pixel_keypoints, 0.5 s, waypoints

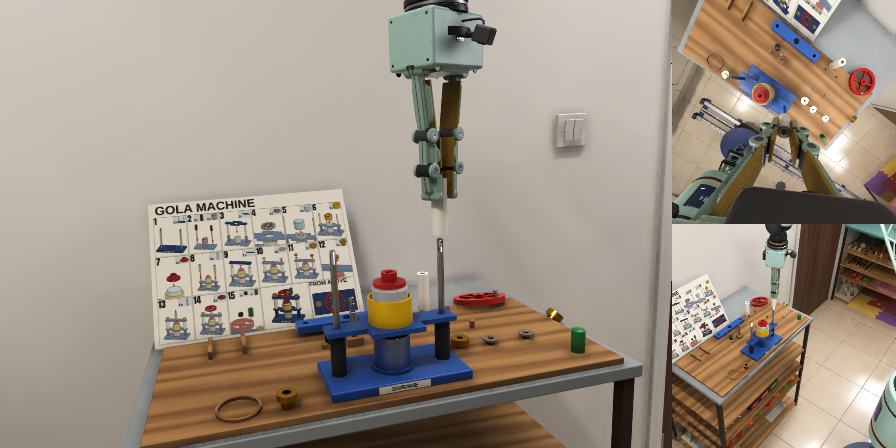R 155 -61 754, 6 98 18, 75 -16 64, 22. Base. Camera 1270, -6 -98 -18

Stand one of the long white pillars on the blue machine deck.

R600326503595449507608445499 B500500500
